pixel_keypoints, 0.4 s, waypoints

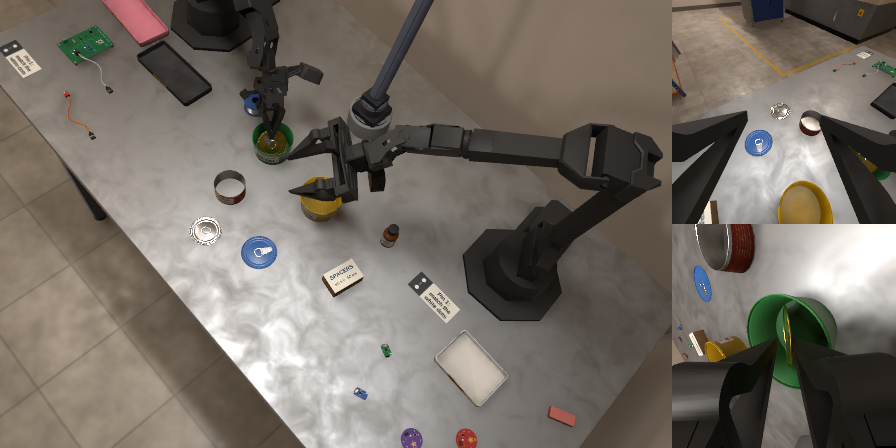R -138 -198 1171, 1 87 50, -26 -48 84, 13. L -71 -88 952, -91 26 34, -9 -90 43, 66. Camera 1028, 13 -44 -89

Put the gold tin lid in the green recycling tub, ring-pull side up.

R432276500437364497433355502 L520394499457396499459454501
